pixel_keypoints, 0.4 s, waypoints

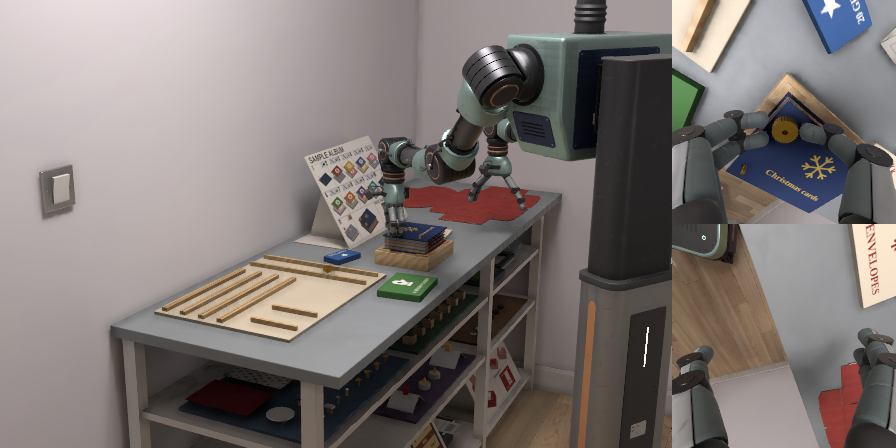R 478 -62 2582, 3 96 28, -74 -17 65, 126, tips 0 -86 139, 12 85 140, -12 85 140. L 156 28 2387, 0 96 27, -16 -27 95, 30, tips 0 24 129, 12 -23 130, -12 -23 131. Base. Camera 741, 0 -96 -26

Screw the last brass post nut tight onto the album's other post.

R659409500t500500500i500500500m500500500 L556449501554510499557516502t500496500i500505500m500505500 B500500500
